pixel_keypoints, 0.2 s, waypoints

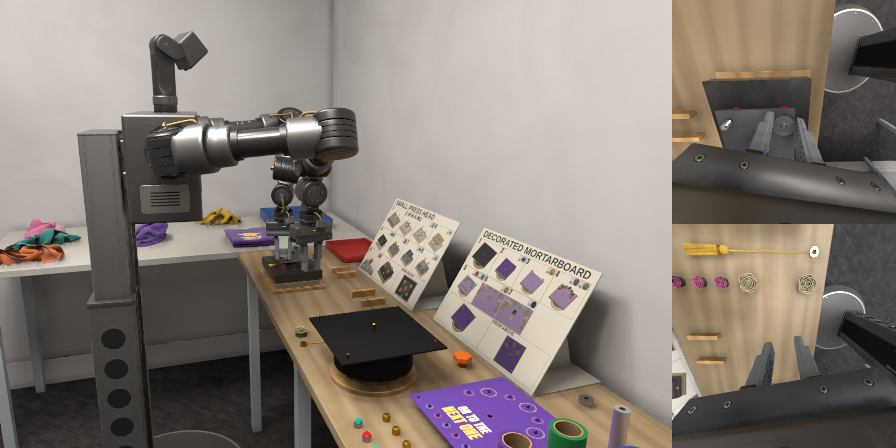R -69 116 1422, -1 97 23, -84 12 -53, 29. L -174 105 1703, -1 97 23, -100 1 -8, 28. Base. Camera 611, 1 -97 -23

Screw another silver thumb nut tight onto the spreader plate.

R474498500 L446493501444545505449546497 B500500500
